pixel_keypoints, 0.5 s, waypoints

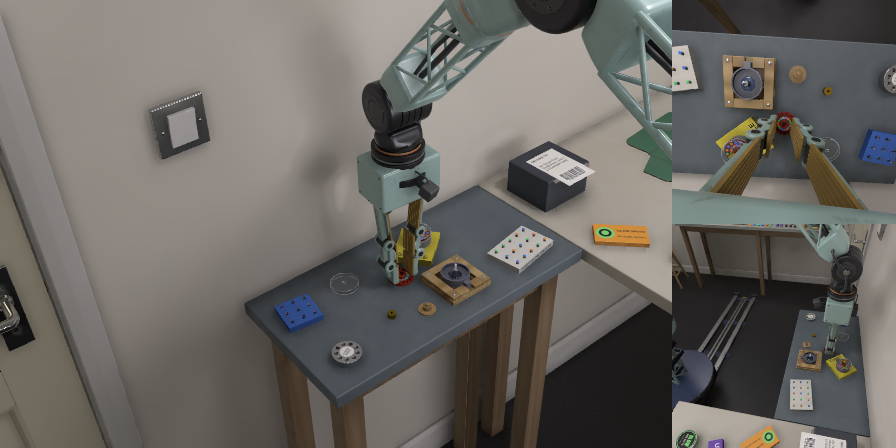R 119 75 1485, 7 80 60, -85 36 -38, 29. Camera 990, -7 -80 -60

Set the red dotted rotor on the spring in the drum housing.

R562481500570554498556564502
